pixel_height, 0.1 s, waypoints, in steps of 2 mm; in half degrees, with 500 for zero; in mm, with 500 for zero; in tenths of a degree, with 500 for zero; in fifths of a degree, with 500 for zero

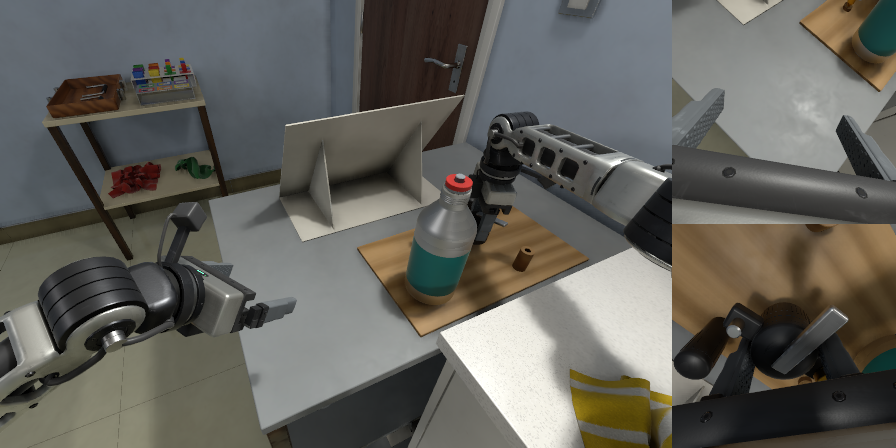R 300 440 520, 0 100 0, -12 0 -99, 54. L -116 361 292, 39 67 63, 85 0 -53, 110. Base. Head -15 40. Camera 1310, 0 64 77, 100 0 0

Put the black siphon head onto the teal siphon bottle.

R481213450500461500489 L252286475499500500500 B500500500 E499500
